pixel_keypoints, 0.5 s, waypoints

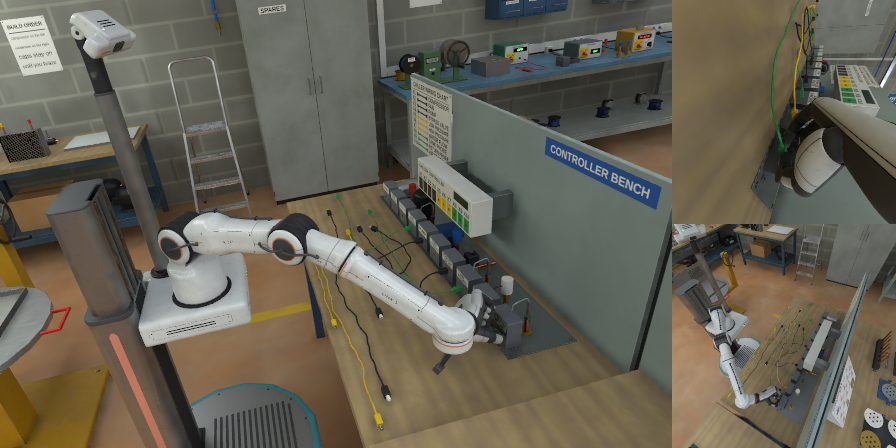R 430 290 1234, 83 39 40, -21 -45 87, 0, tips 20 51 154, 28 80 157, 9 64 89, -14 62 79, -31 59 72. Base. Camera 912, -11 -88 -47

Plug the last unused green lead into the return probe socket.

R628638501663664497658654503t507520490i502480487m500501499r500500500l501500500 B500500500
